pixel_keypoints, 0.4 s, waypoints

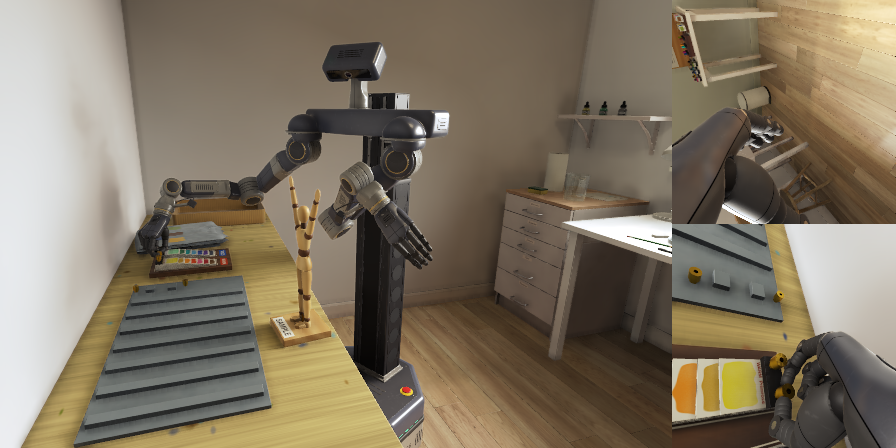R -593 108 1361, -1 96 27, -26 26 -93, 2, tips 17 35 106, 21 61 107, 6 43 70, -9 40 63, -21 39 57. L 200 67 1051, 69 55 47, -14 -54 83, 96, tips 15 12 123, 21 -106 124, 4 -106 125, -13 -107 122, -28 -104 102. Base. Camera 533, 1 -96 -27

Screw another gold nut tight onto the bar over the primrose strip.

R320495499326546495323547504t503510494i500489495m500500495r500500497l500500497 L547499500569518500582558500 B501501500
